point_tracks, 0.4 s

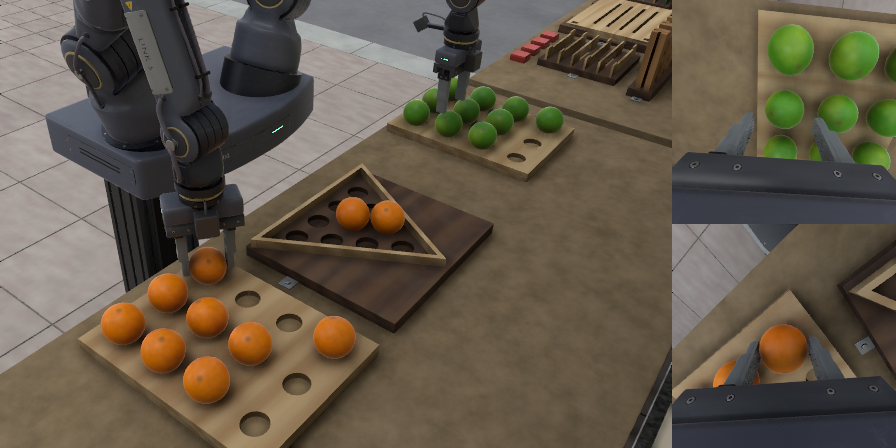R -194 58 1024, -4 81 58, 95 -16 28, 56. L 240 -257 1405, -4 81 58, 60 -45 66, 70. Base. Camera 701, 3 -81 -58
0: (200.3, 195.3, 0.955)
1: (181.3, 266.1, 1.014)
2: (231.5, 257.2, 1.035)
10: (458.7, 43.4, 1.335)
11: (460.7, 92.3, 1.434)
12: (439.7, 106.6, 1.375)
base: (0.000, 0.000, 0.000)

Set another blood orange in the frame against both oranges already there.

0: (223.5, 163.6, 0.939)
1: (203.5, 236.6, 1.000)
2: (252.7, 229.8, 1.018)
10: (458.4, 43.2, 1.334)
11: (460.5, 92.2, 1.434)
12: (439.4, 106.4, 1.375)
